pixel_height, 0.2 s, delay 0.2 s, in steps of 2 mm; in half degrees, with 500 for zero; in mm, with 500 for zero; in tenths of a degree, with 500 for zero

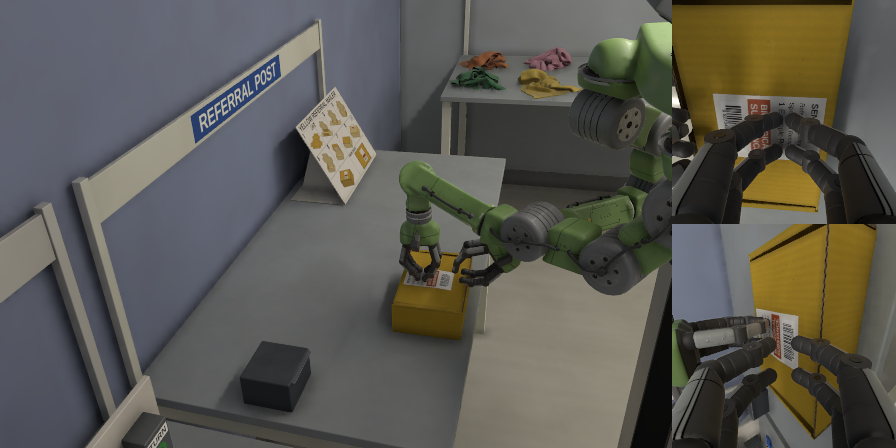R 252 849 1256, -79 57 24, 55 82 -16, 14, tips 18 -14 146, 18 15 147, -18 15 147, -18 -15 147. L 161 869 1285, 5 100 -1, -96 5 27, 2, tips 18 8 146, 18 -9 146, -18 -9 147, -18 9 146. Base. Camera 1763, -3 49 87, 100 6 0

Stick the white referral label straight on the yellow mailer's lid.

R459269456500500500500t500501500i500500500m500499499r500500500 L422276441499500499516t499514505i500497501m500498500r500508504 B500500500
